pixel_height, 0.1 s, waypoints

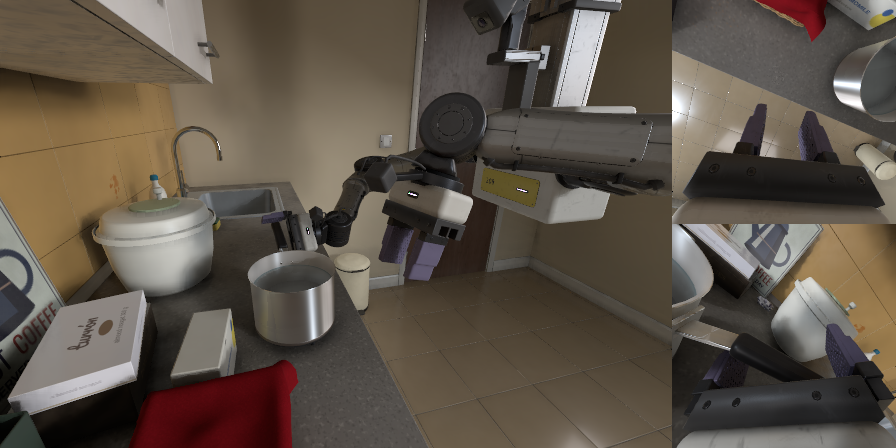R -158 282 662, -92 1 -40, -24 -80 54, 94. L 90 183 355, -30 94 -16, -47 0 88, 42. Base. Camera 407, 0 34 94, 100 1 0

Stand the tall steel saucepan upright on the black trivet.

R279237125 L404260224500501500500 B500500500
